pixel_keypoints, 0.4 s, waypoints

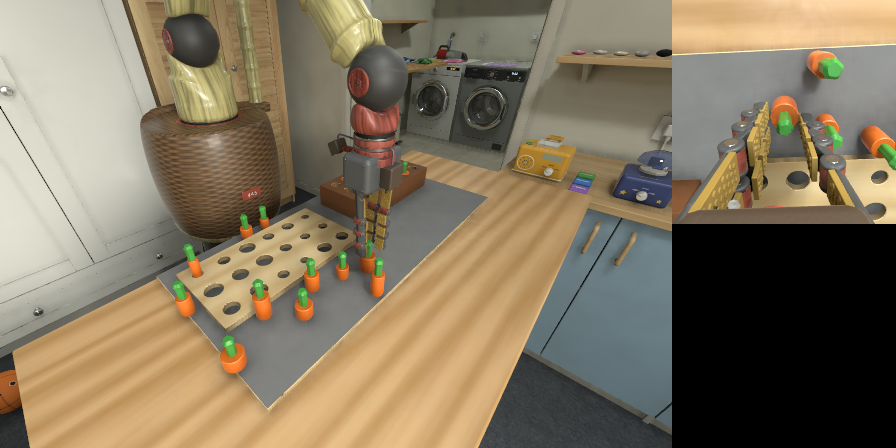R 61 33 565, 1 83 55, -68 41 -60, 29. Camera 419, -2 -83 -55

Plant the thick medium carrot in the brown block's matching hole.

R534439500534522485528528516
